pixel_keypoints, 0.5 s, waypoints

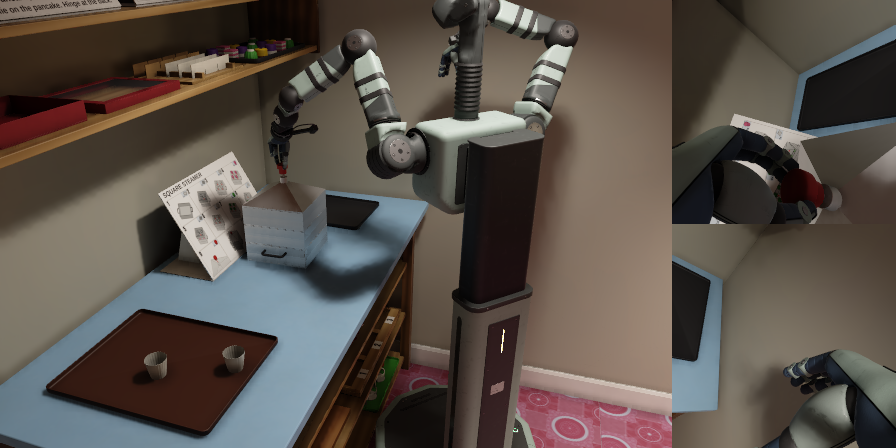R 366 -473 1846, 3 91 41, -44 -35 83, 81, tips 13 -10 103, 18 89 104, 3 90 105, -11 90 102. L -165 -185 1773, 2 91 42, 41 38 -83, 26, tips 13 -19 104, 20 -58 105, 5 -58 106, -9 -36 47. Base. Camera 863, -3 -91 -42

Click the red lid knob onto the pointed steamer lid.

R615220500 L444360504448418507445413500t502482495i499508498m500509497r500500501 B500500500
